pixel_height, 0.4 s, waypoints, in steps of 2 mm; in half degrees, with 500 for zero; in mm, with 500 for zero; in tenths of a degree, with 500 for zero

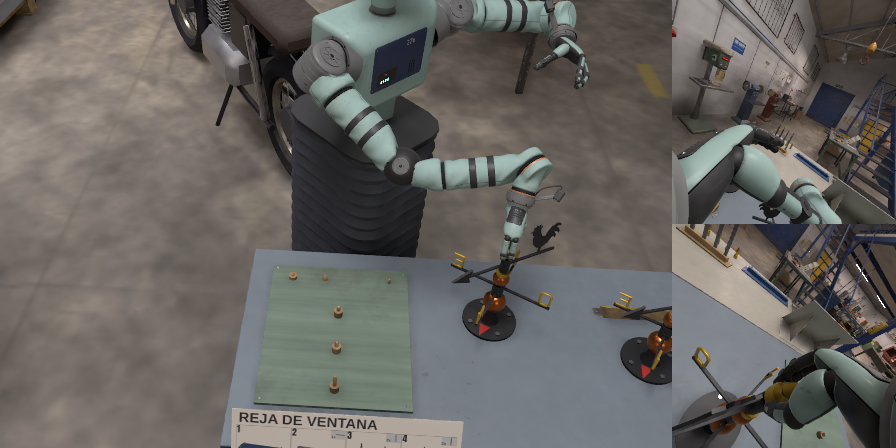R 443 1124 1123, 1 100 1, -44 2 -90, 18, tips 14 23 104, 20 54 105, 5 54 104. L 531 803 1372, -61 31 -73, -76 3 65, 81, tips 13 10 103, 18 -89 104, 3 -89 105. Base. Camera 2124, 3 68 73, 100 -4 0

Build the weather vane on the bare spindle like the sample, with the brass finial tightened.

R507250500499535501503t501499500i500503500m500502500 L556073661500500500500 B500500500
